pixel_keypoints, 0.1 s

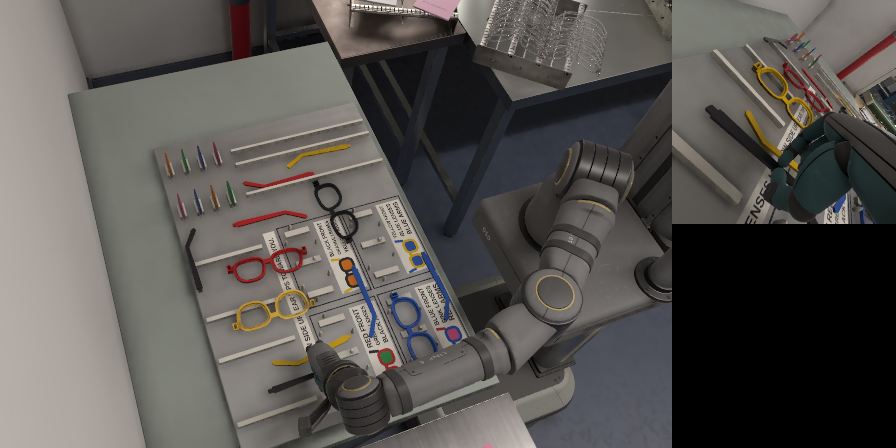R -31 248 1084, -10 48 87, -35 -84 42, 0, tips 15 30 91, 16 46 92, 6 38 53. Base. Camera 1088, 9 -52 -85

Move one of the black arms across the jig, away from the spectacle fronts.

R486687497483730496478710498t500506497i501495497m500500500 B500500500
